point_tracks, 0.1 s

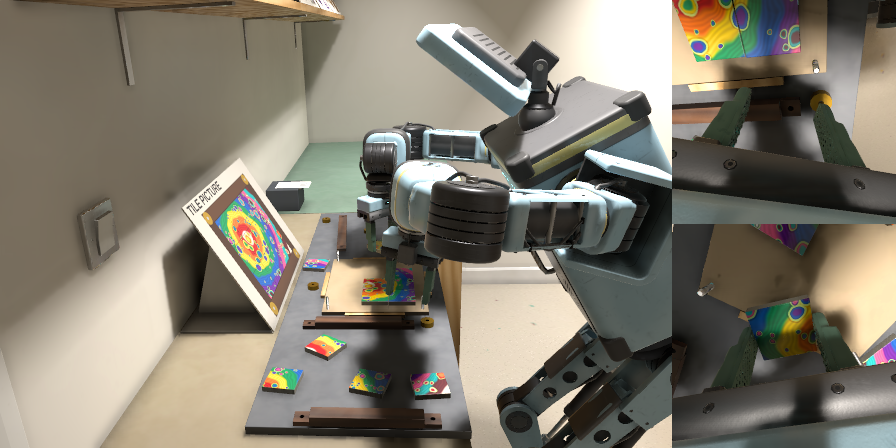R 112 46 1324, 5 94 33, -81 23 -54, 54. L 139 133 1067, -6 94 34, 90 20 -38, 63. Base. Camera 558, -5 -94 -33
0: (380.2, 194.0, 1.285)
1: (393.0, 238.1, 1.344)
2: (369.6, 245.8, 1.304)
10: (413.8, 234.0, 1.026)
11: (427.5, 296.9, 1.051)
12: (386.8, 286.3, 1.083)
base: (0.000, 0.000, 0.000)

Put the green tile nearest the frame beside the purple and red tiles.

0: (377.2, 197.5, 1.259)
1: (385.2, 242.0, 1.322)
2: (371.5, 250.8, 1.273)
10: (416.5, 244.5, 0.975)
11: (430.2, 312.3, 0.991)
12: (392.6, 297.1, 1.041)
